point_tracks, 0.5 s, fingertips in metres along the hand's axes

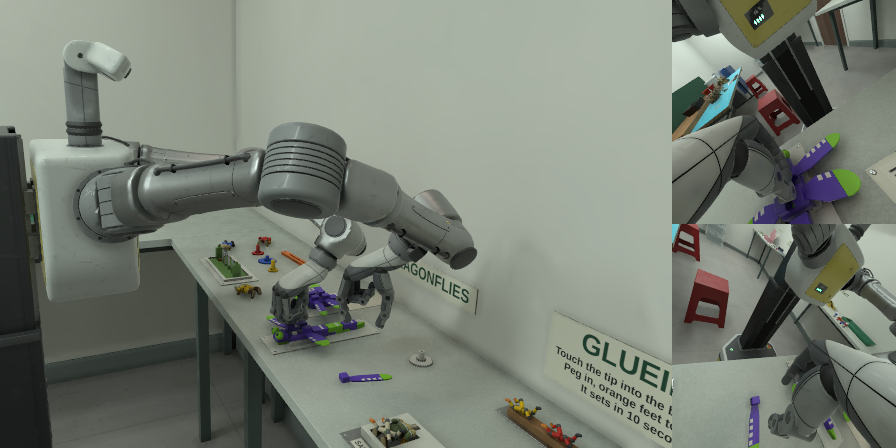R 51 176 992, -4 97 25, -94 -12 31, 28, tips 14 20 134, 16 81 135, 7 47 80, -11 44 71. L -100 220 1172, -4 97 25, 87 -8 48, 0, tips 18 -43 122, 20 -55 123, 7 -48 74, -11 -45 66. Base. Camera 545, 4 -97 -25
0: (365.9, 256.0, 0.963)
1: (374.9, 319.4, 0.985)
2: (350.2, 315.0, 1.000)
3 thumb: (0.014, 0.020, 0.134)
4 index: (0.016, 0.081, 0.135)
5 middle: (0.007, 0.047, 0.080)
6 ring: (-0.011, 0.044, 0.071)
10: (291.1, 271.3, 1.143)
11: (294.0, 322.0, 1.177)
12: (285.7, 323.5, 1.167)
13 thumb: (0.018, -0.043, 0.122)
14 index: (0.020, -0.055, 0.123)
15 middle: (0.007, -0.048, 0.074)
16 ring: (-0.011, -0.045, 0.066)
base: (0.000, 0.000, 0.000)

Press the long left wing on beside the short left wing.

0: (365.9, 256.0, 0.963)
1: (375.0, 319.5, 0.985)
2: (350.1, 315.1, 1.000)
4 index: (0.016, 0.082, 0.135)
10: (290.7, 276.1, 1.146)
11: (293.9, 326.4, 1.180)
12: (285.6, 328.1, 1.171)
13 thumb: (0.019, -0.047, 0.121)
14 index: (0.020, -0.052, 0.122)
15 middle: (0.007, -0.048, 0.072)
16 ring: (-0.011, -0.045, 0.064)
